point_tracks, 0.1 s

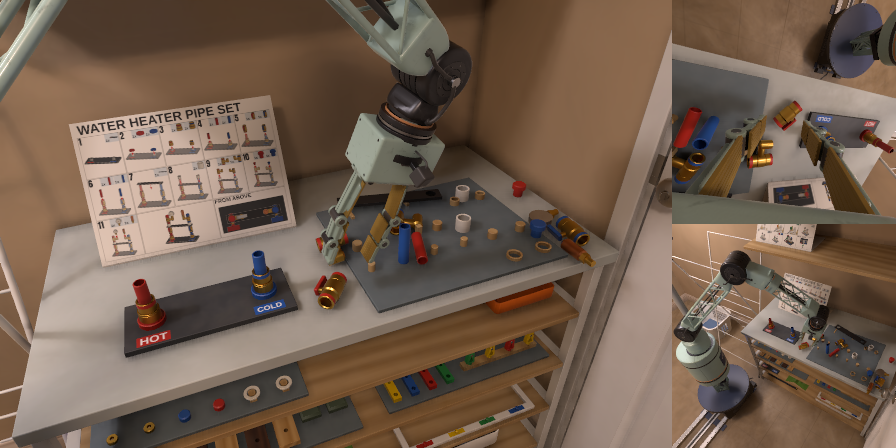R 28 43 866, -31 78 54, -87 -1 -49, 70. Base. Camera 623, -4 -83 -55
0: (374.5, 192.0, 0.802)
1: (371.6, 246.6, 0.888)
2: (328.6, 247.4, 0.844)
base: (0.000, 0.000, 0.000)

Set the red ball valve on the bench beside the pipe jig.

0: (362.7, 178.6, 0.822)
1: (369.7, 241.5, 0.888)
2: (323.1, 238.5, 0.858)
